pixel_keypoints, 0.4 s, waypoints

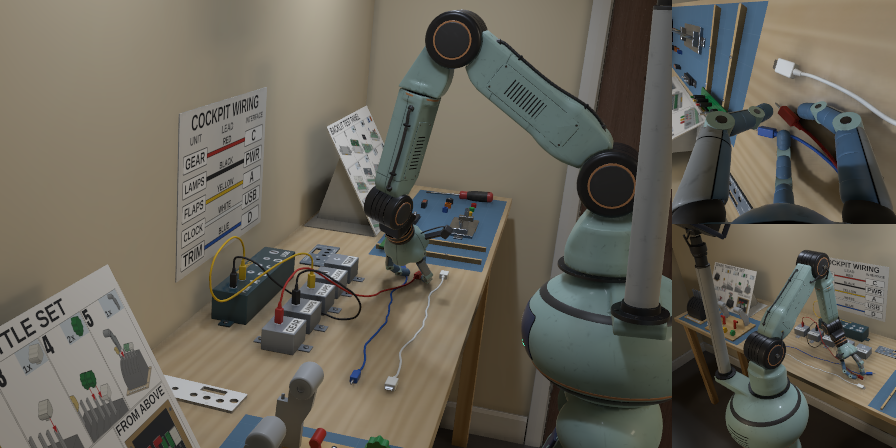R 179 98 1862, 30 53 79, -40 83 -39, 33, tips 0 -23 147, 22 14 147, -22 12 147. Base. Camera 636, 7 -96 -29

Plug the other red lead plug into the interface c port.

R565503487581534487575556490t500508498i490492497m511495497 B500500500
